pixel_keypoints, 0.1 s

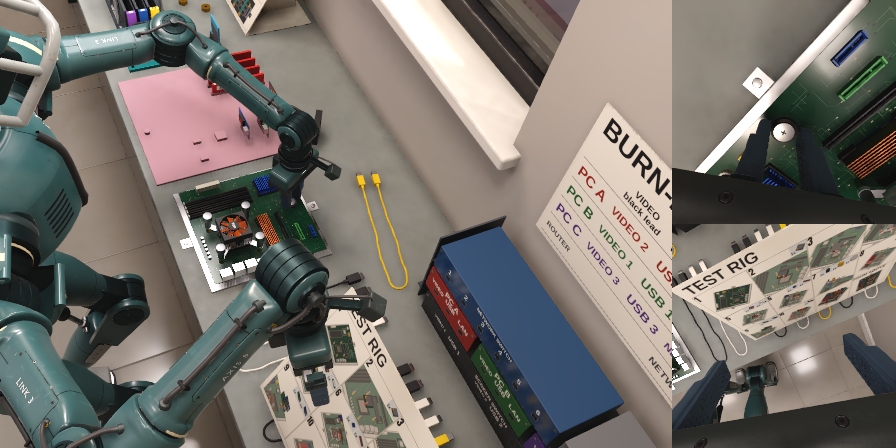R -33 171 878, 7 56 82, 22 80 -56, 110. L -97 -56 1453, -11 59 80, -58 62 -53, 26. Base. Camera 1170, 11 -59 -80

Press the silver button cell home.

R464631500 L461399501 B500500500
